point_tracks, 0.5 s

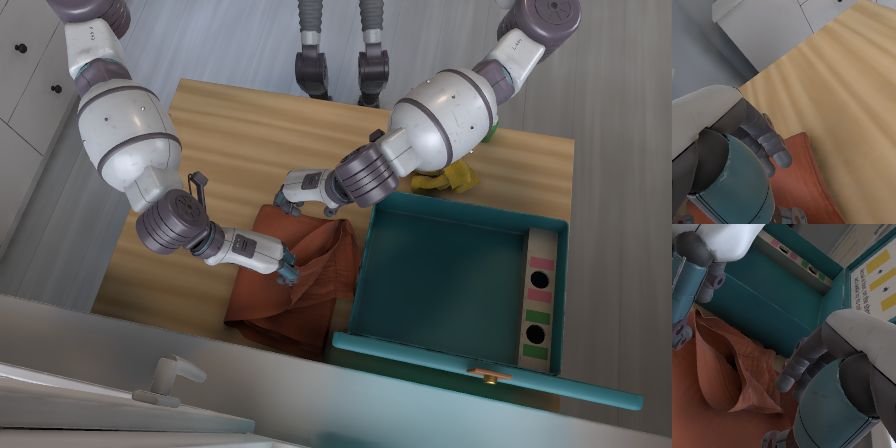R -135 85 1034, 4 38 92, 97 20 -13, 44, tips 21 26 153, 30 90 155, 6 90 154. L -47 -35 1084, 4 39 92, 97 19 -13, 44, tips 21 -26 153, 30 -90 154, 6 -90 154. Camera 1873, -4 -37 -93
0: (255.2, 245.4, 0.924)
1: (251.0, 262.9, 1.039)
2: (281.9, 269.6, 1.030)
3: (0.021, 0.026, 0.153)
4: (0.030, 0.090, 0.155)
5: (0.006, 0.090, 0.154)
10: (306.5, 179.1, 0.973)
11: (327.2, 209.0, 1.080)
12: (297.0, 203.3, 1.088)
13: (0.021, -0.026, 0.153)
14: (0.030, -0.090, 0.154)
15: (0.006, -0.090, 0.154)

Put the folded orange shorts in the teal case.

0: (237.9, 245.9, 0.923)
1: (235.0, 263.1, 1.038)
2: (266.9, 270.2, 1.030)
3: (0.021, 0.025, 0.153)
4: (0.030, 0.091, 0.155)
5: (0.006, 0.092, 0.154)
10: (300.2, 177.3, 0.973)
11: (321.8, 207.5, 1.080)
12: (290.8, 201.5, 1.088)
13: (0.022, -0.025, 0.153)
14: (0.030, -0.091, 0.154)
15: (0.006, -0.091, 0.154)
